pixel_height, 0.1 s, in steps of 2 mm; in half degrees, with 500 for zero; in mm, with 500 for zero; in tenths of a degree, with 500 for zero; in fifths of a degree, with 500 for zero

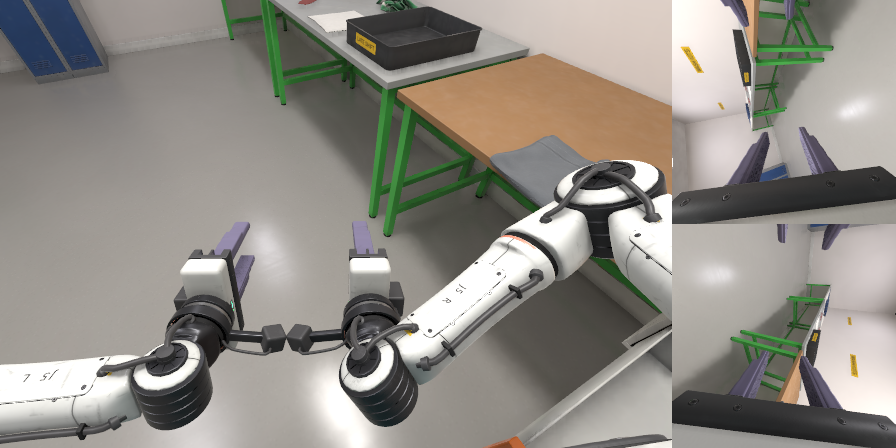R 40 424 325, -1 37 93, -1 -93 37, 57. L -157 422 323, -1 37 93, 0 93 -37, 55. Base. Head -9 49. Camera 1327, 0 75 66, 100 0 0

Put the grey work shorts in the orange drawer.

R358244452 L243244453 B509500499
